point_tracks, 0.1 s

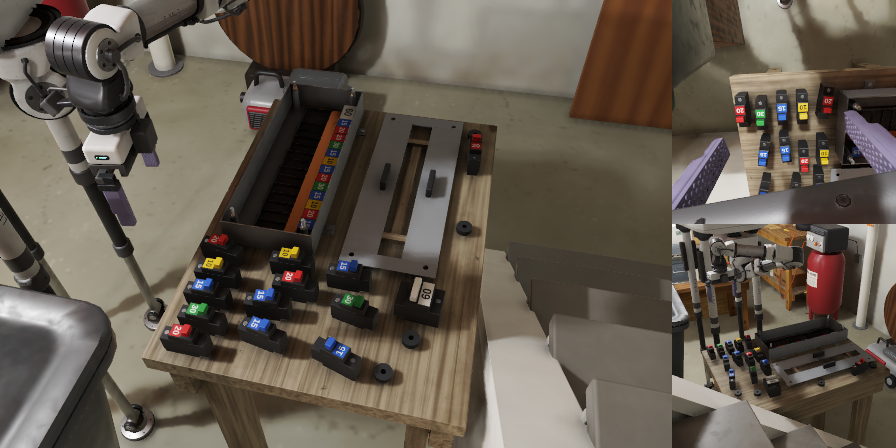R -283 -53 849, 4 67 74, 7 -74 66, 110. Base. Camera 856, -4 -67 -74
0: (111.9, 119.5, 0.760)
1: (124.8, 219.5, 0.806)
2: (150.7, 155.8, 0.892)
base: (0.000, 0.000, 0.000)

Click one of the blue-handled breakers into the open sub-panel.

0: (112.4, 119.4, 0.760)
1: (125.1, 219.3, 0.806)
2: (151.1, 155.8, 0.892)
base: (0.033, 0.034, 0.000)
